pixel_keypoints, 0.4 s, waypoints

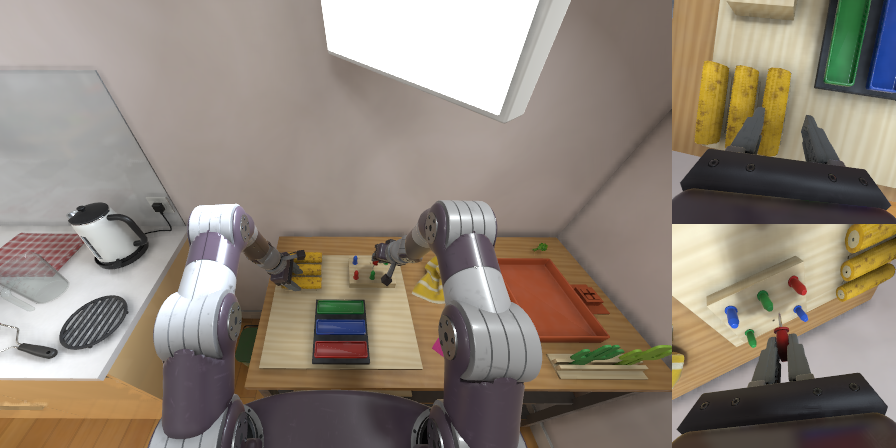R 148 120 881, -25 24 94, -95 -27 -18, 15. L -138 198 885, 38 55 75, -1 81 -59, 53. Base. Camera 854, 0 -72 -69

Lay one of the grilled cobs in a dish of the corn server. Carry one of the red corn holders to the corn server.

R556543500543550499538548502 L438555516455588518458565510 B500500500
